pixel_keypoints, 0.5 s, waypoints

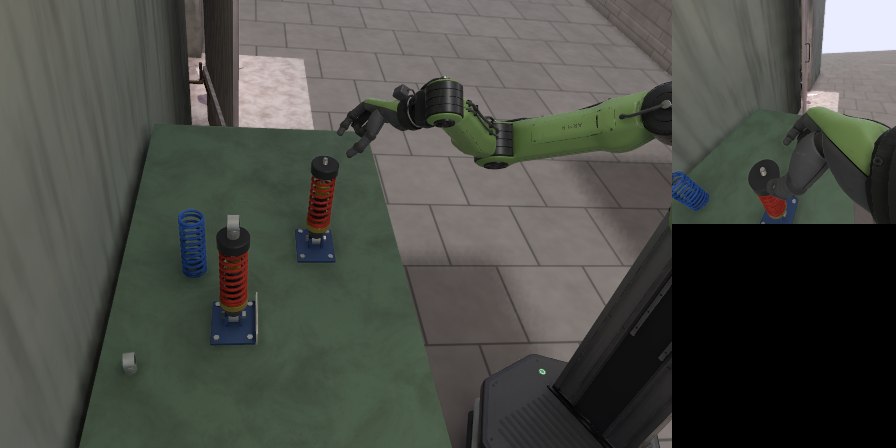R 23 -168 1145, -69 63 36, -24 -66 71, 39, tips 15 10 124, 16 84 126, 6 44 74, -10 40 66. Base. Camera 916, 11 -74 -66

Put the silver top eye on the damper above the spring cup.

R555307497515380501509359494t500508500i500489500m500500498r500500499 B500500500
